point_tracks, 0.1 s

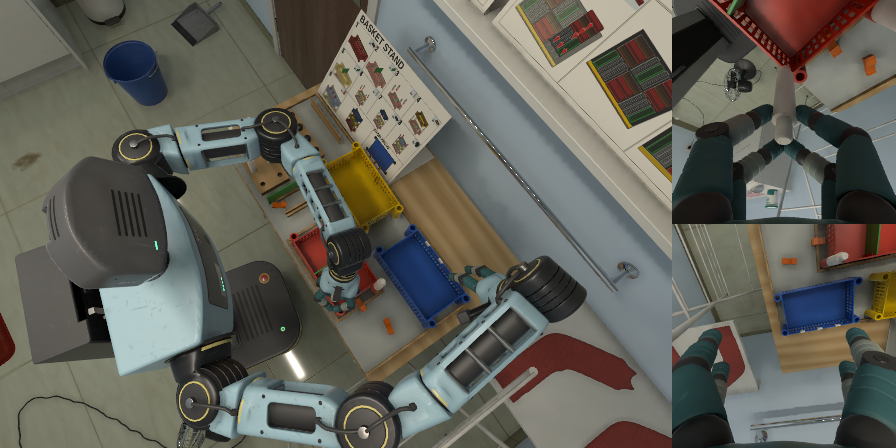R 272 154 696, -4 31 95, -39 -88 27, 112, tips 19 -66 131, 19 66 131, -19 66 131, -19 -66 131. L -4 182 862, -13 62 77, 97 23 -2, 16, tips 18 16 131, 19 -16 131, -19 -6 128, -19 7 128. Base. Camera 1066, 4 -31 -95
0: (508.5, 296.3, 0.582)
1: (494.7, 336.6, 0.678)
2: (460.7, 271.9, 0.713)
3: (0.019, -0.066, 0.131)
4: (0.019, 0.066, 0.131)
5: (-0.019, 0.066, 0.131)
6: (-0.019, -0.066, 0.131)
10: (340.5, 273.9, 0.770)
11: (340.8, 301.6, 0.862)
12: (326.0, 298.1, 0.863)
13: (0.018, 0.016, 0.131)
14: (0.019, -0.016, 0.131)
15: (-0.019, -0.006, 0.128)
16: (-0.019, 0.007, 0.128)
base: (0.000, 0.000, 0.000)

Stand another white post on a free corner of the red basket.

0: (508.4, 296.2, 0.582)
1: (494.7, 336.6, 0.678)
2: (460.6, 271.9, 0.713)
10: (347.8, 287.9, 0.770)
11: (345.0, 313.6, 0.862)
12: (336.4, 311.6, 0.863)
13: (0.018, 0.009, 0.129)
14: (0.019, -0.003, 0.126)
15: (-0.019, -0.003, 0.127)
16: (-0.019, 0.003, 0.127)
